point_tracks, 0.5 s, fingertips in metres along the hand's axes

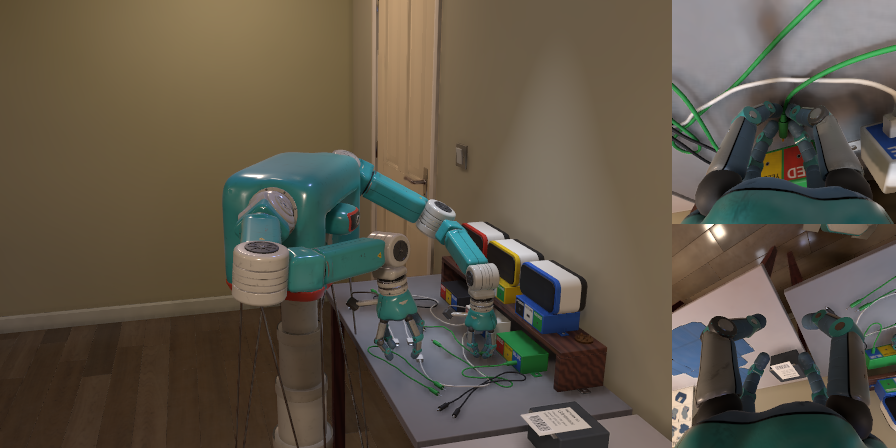R 136 253 1313, 17 95 24, 82 -28 51, 55, tips 0 -34 123, 34 0 123, 0 34 123, -34 0 123. L 387 343 1729, 3 96 27, -58 -21 79, 15, tips 0 11 124, 11 0 124, 0 -17 123, -15 0 124. Base. Camera 816, -1 -96 -27
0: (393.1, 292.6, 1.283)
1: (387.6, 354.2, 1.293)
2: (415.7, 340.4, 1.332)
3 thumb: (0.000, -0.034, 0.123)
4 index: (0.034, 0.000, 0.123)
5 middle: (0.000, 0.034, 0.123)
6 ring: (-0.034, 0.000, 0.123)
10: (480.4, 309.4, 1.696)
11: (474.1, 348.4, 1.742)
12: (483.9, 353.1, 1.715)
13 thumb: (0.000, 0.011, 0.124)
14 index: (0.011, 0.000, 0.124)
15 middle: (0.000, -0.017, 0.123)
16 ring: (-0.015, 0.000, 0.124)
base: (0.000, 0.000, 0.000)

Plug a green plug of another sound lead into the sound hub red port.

0: (393.3, 292.6, 1.284)
1: (387.8, 354.2, 1.294)
2: (415.9, 340.5, 1.332)
3 thumb: (0.000, -0.035, 0.123)
5 middle: (0.000, 0.035, 0.123)
10: (480.5, 309.8, 1.696)
11: (476.3, 349.7, 1.737)
12: (481.9, 352.4, 1.721)
13 thumb: (0.000, -0.018, 0.102)
14 index: (-0.026, 0.000, 0.090)
15 middle: (0.000, 0.022, 0.092)
16 ring: (0.024, 0.000, 0.091)
